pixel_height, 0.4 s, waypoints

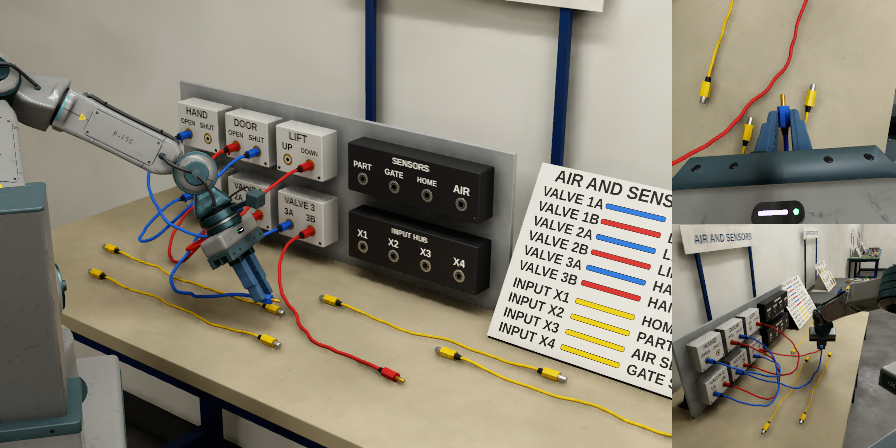R -133 775 1686, 46 86 -20, -40 1 -92, 14. Base. Camera 847, 0 36 93, 100 1 0

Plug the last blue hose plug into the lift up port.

R253246125499448500486 B500500500
